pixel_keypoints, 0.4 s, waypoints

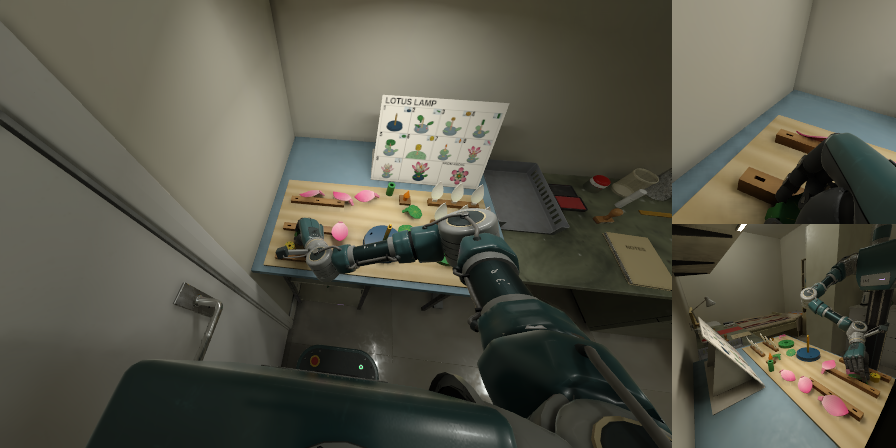R -129 34 746, -47 20 86, 5 -97 25, 6, tips 15 32 124, 15 63 125, 6 43 74, -10 40 66, -21 39 60. Base. Head 7 58. Camera 684, 0 -53 -85

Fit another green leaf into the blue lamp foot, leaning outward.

R474499482460514486460507483t500505500i500500500m500500500l500500500 B500500500
